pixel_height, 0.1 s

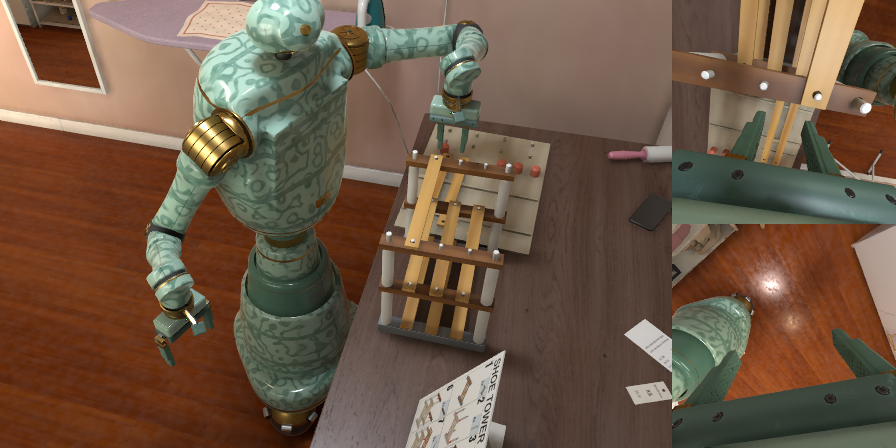R -363 1185 855, 0 100 0, -60 0 -80, 110. L 251 968 1266, 0 100 -2, -95 0 30, 44. Base. Camera 1305, -2 70 72, 100 3 0

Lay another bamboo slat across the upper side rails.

R189341120500500500500 L451147295501501500500 B500500500
